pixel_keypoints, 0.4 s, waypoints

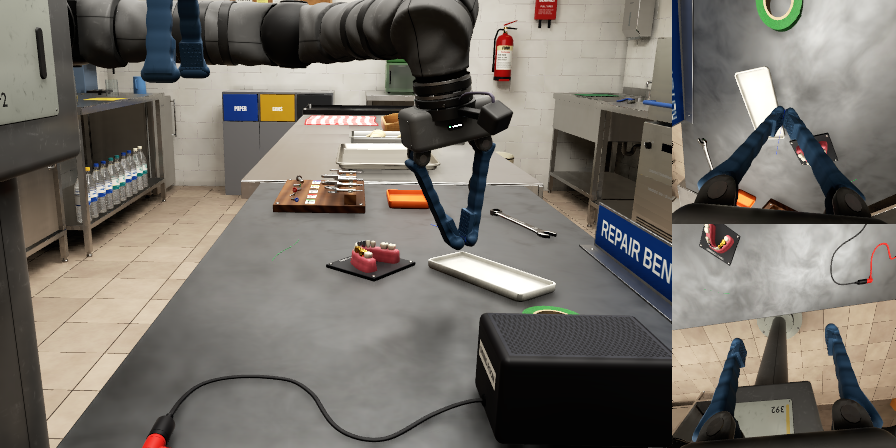R -162 -160 650, -1 97 25, -1 25 -97, 124. L 149 14 758, 18 92 35, -95 25 -17, 0. Camera 273, 1 -97 -25

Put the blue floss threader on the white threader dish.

R336110500 L658386509664531506676522513
